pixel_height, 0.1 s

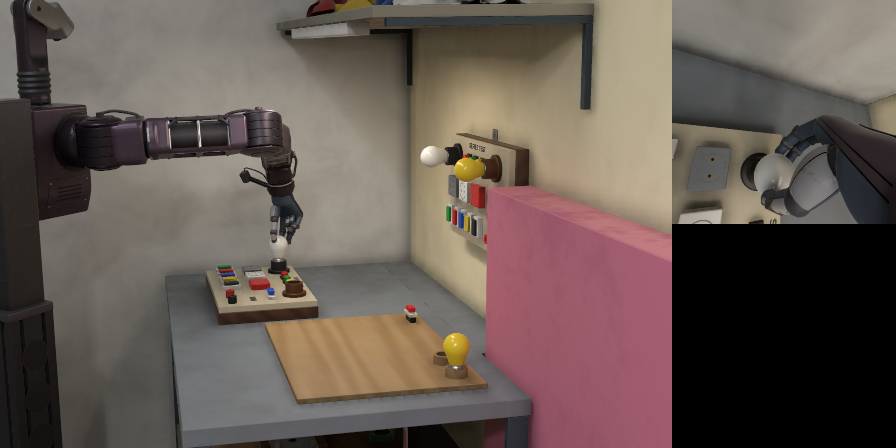R -143 450 2218, -14 93 -34, 36 37 85, 37, tips 11 14 104, 20 63 105, 5 64 105, -8 34 48, -18 34 44. Base. Camera 564, 0 18 98, 100 2 0

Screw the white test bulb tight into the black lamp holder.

R278241111500559500485t503519496i499492499m500492498r500500500l500500500 B500500500
